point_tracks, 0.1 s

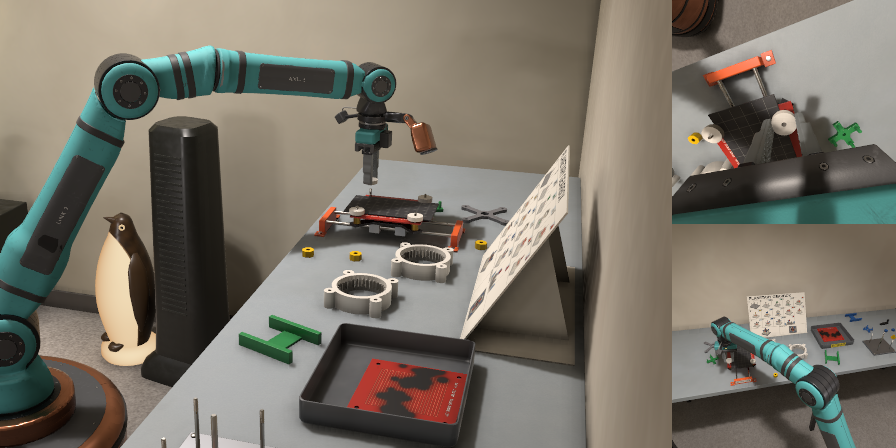R 82 -112 1935, -2 94 35, 34 -32 88, 31. Base. Camera 687, 2 -94 -35
0: (371.2, 126.2, 1.893)
1: (366.2, 178.6, 1.912)
2: (372.7, 172.9, 1.957)
base: (0.000, 0.000, 0.000)

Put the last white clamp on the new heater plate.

0: (371.5, 128.5, 1.897)
1: (366.9, 180.6, 1.918)
2: (372.9, 175.2, 1.959)
